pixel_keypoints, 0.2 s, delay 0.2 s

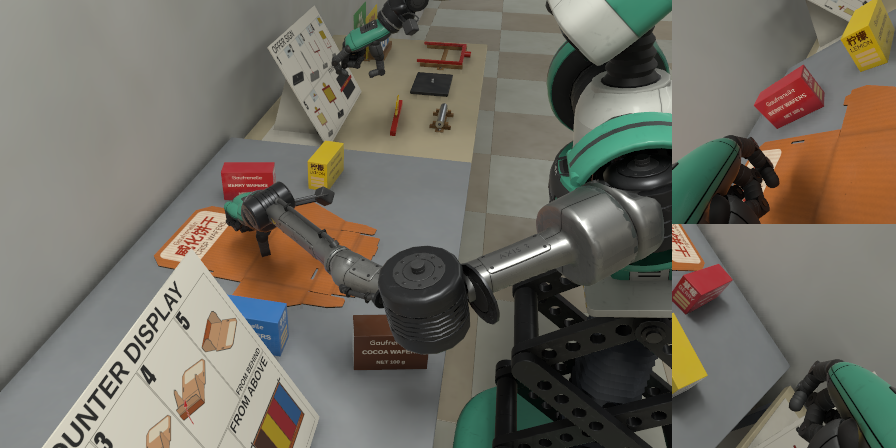R 51 -336 1394, -6 72 69, -100 -1 -8, 29, tips 16 16 107, 16 77 108, 6 44 74, -10 40 66, -21 39 59. L -147 25 1133, -10 67 74, 37 71 -60, 29, tips 16 -16 107, 16 -77 108, 6 -44 74, -10 -41 66, -21 -39 60. Base. Camera 683, -1 -83 -55

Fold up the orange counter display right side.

R540224505544299499526300499t500500500i500499500m500500500r500500500l500500500 L422451500t500500500i500500500m500500500r500500500l500500500 B500500500
